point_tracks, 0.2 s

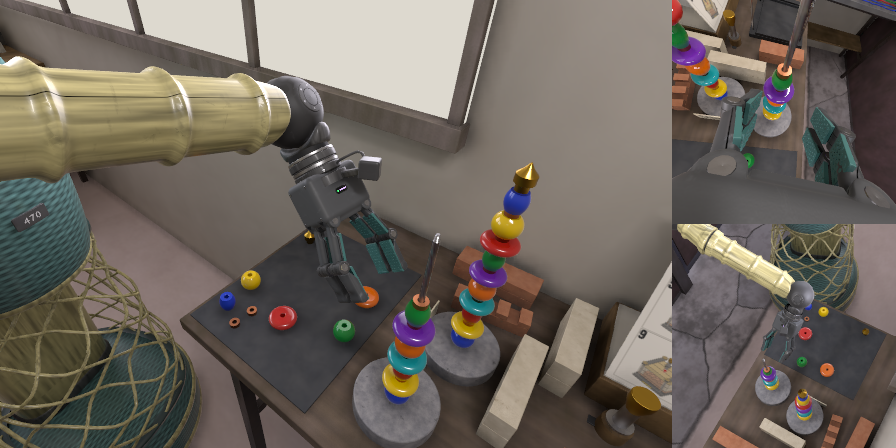R 44 67 480, 45 89 10, -71 42 -57, 66. Camera 605, 3 -79 -61
0: (327.5, 192.1, 0.469)
1: (389.2, 259.0, 0.504)
2: (345.9, 291.6, 0.456)

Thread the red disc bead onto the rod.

0: (302.7, 205.4, 0.505)
1: (361.4, 267.3, 0.541)
2: (318.6, 298.1, 0.493)
